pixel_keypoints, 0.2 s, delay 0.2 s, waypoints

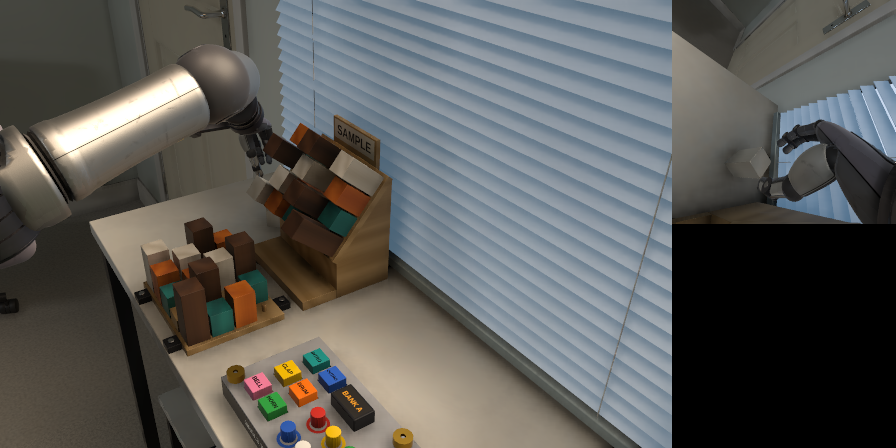R -138 -110 1222, 21 85 48, 8 -51 86, 45, tips 13 11 104, 20 68 106, 5 68 106, -8 34 55. Base. Camera 1390, 0 -86 -51

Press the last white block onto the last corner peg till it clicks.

R419336524433434525440413520t500500500i500500500m500500500r500500499 B500500500
